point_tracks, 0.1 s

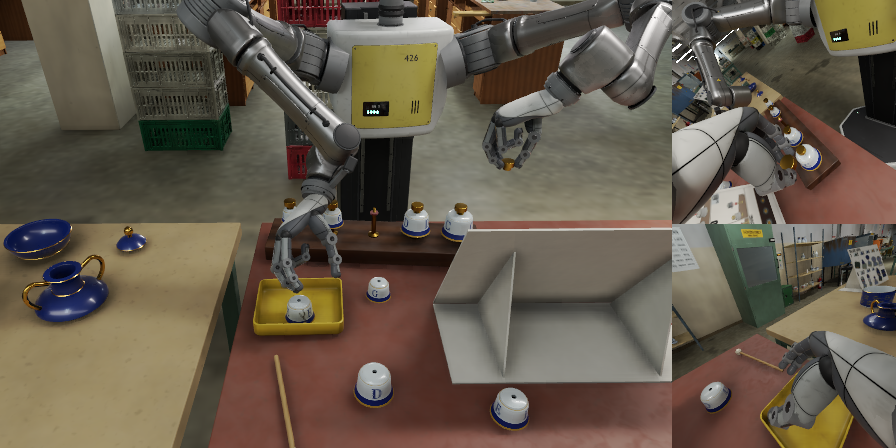R -35 91 879, 34 93 -12, -88 27 -39, 59, tips 12 13 134, 26 89 136, 6 89 136, -11 43 71. L 332 -124 979, 1 85 53, 98 11 -19, 17, tips 15 -31 134, 26 -65 136, 6 -65 136, -11 -46 60. Base. Camera 1505, -1 -85 -53
0: (292.3, 211.0, 0.893)
1: (335.1, 268.5, 0.895)
2: (294.2, 282.7, 0.864)
3: (0.012, 0.013, 0.134)
4: (0.026, 0.089, 0.136)
5: (0.006, 0.089, 0.136)
6: (-0.011, 0.043, 0.071)
10: (518.6, 97.9, 0.915)
11: (517.1, 159.5, 0.976)
12: (497.1, 157.8, 0.983)
13: (0.015, -0.031, 0.134)
14: (0.026, -0.065, 0.136)
15: (0.006, -0.065, 0.136)
16: (-0.011, -0.046, 0.060)
base: (0.000, 0.000, 0.000)

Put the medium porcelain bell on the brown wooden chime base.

0: (292.9, 217.1, 0.877)
1: (341.9, 270.5, 0.887)
2: (304.6, 289.2, 0.847)
3: (0.013, 0.013, 0.134)
10: (518.8, 97.7, 0.915)
11: (513.1, 159.0, 0.977)
12: (501.3, 158.0, 0.981)
13: (0.014, -0.050, 0.128)
14: (0.023, -0.051, 0.131)
15: (0.006, -0.060, 0.134)
